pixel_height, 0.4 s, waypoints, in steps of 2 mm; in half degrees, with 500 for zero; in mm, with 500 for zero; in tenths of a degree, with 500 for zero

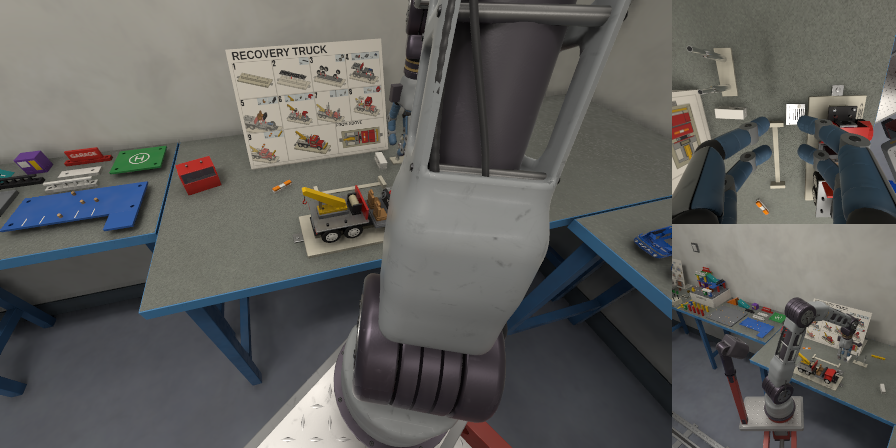R 161 341 573, 0 100 -1, 25 -1 -97, 30, tips 18 -23 146, 18 23 147, -18 23 146, -18 -23 146. Base. Camera 1271, 0 73 68, 100 0 0

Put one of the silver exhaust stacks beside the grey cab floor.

R400114476501500500491t500505500i500495500m500495500r500504500 B500500500
